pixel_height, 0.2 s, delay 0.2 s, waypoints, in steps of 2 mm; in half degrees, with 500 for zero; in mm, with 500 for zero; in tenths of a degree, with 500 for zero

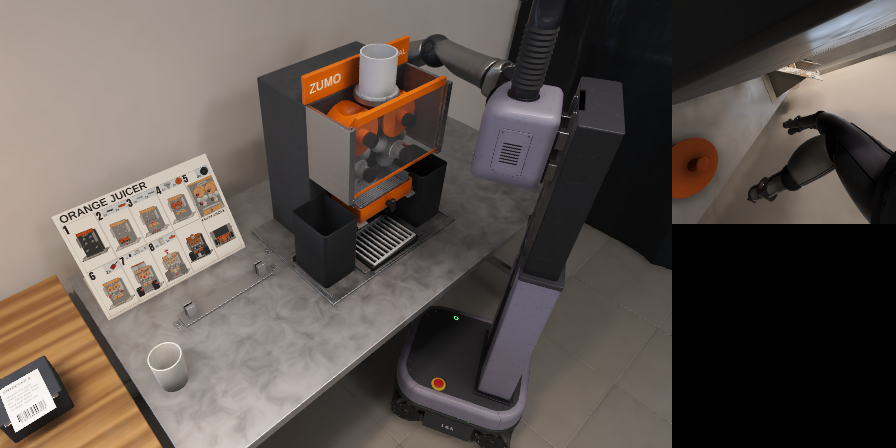R -56 884 1437, -38 92 9, -67 -21 -71, 81, tips 12 -10 103, 20 89 104, 5 89 105, -9 34 56. Base. Camera 1775, 0 68 74, 100 0 0

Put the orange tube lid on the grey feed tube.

R320146410500500500500t500500500i500500500m500500500r500500500 B501500501
